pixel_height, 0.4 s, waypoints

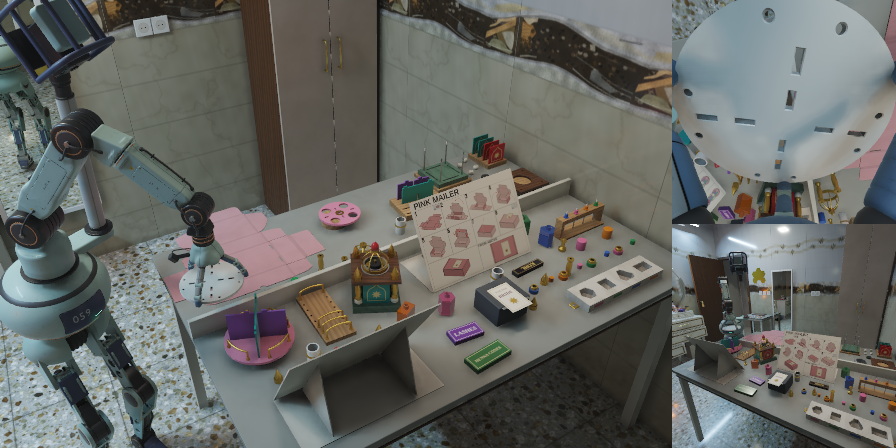R -400 1083 1323, -1 100 0, 21 0 98, 142, tips 0 -96 137, 85 49 136, -84 49 136. Base. Camera 1271, -2 56 83, 100 4 0

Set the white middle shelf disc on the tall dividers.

R211282189500500500500t501515507i476487511m523488510 B516495514
